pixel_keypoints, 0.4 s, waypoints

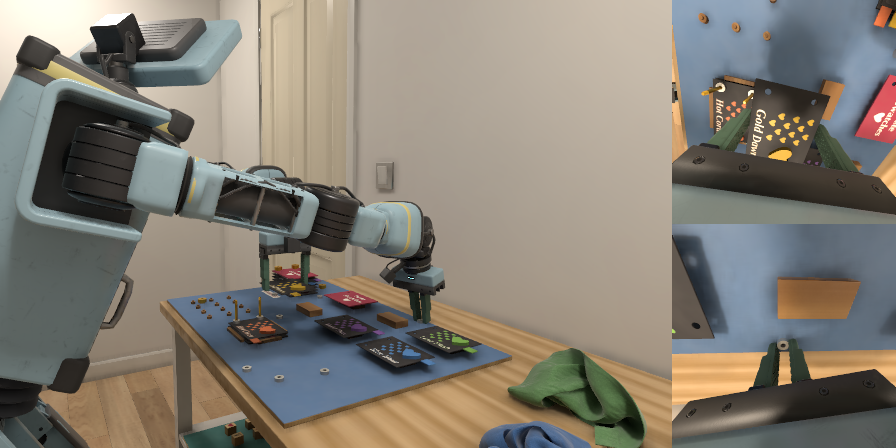R 199 214 1103, 14 95 28, -72 -9 69, 15. L -117 136 1100, -1 99 12, 85 -6 52, 87. Base. Camera 358, 1 -99 -11

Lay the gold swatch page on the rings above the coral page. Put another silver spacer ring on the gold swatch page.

R579565500587637505581634496 L421525420442603421400612421
